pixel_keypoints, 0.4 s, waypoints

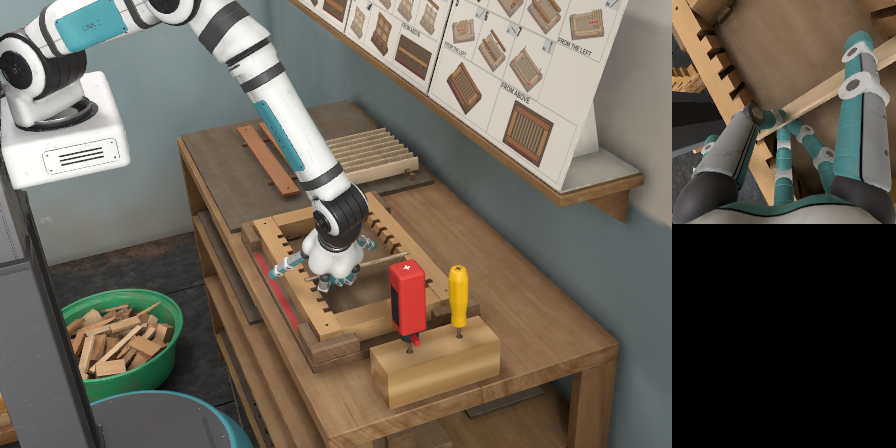R -13 93 1495, -8 47 88, 34 84 -42, 2, tips 0 -9 145, 96 -31 142, 6 7 146, -6 7 146, -95 -31 143. Base. Camera 882, -8 -86 -50

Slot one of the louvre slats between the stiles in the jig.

R497532499490568499493581500t500499500i500500500m500501500r500501500l500500500 B500500500
